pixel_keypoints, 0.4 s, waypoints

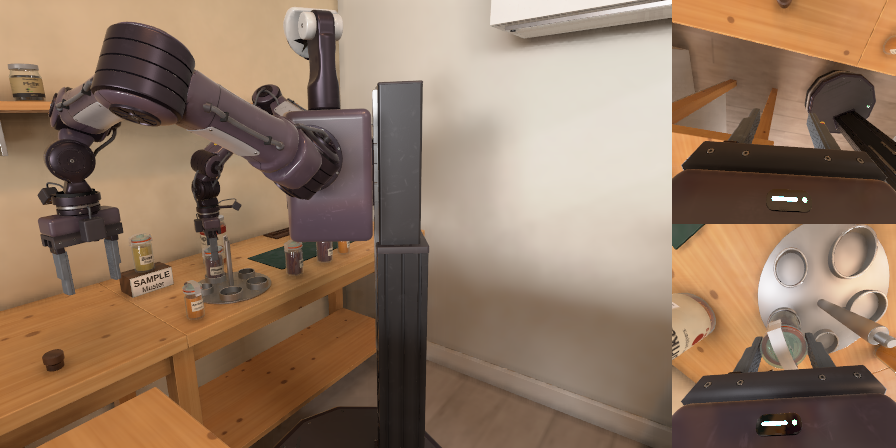R -386 92 1298, 3 97 25, 42 21 -88, 59. L -425 97 722, 4 97 24, 56 -22 80, 68. Base. Camera 494, -3 -97 -25

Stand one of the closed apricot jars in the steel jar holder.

R373487501375537505380548495 L245481500282569500231594500 B500500500
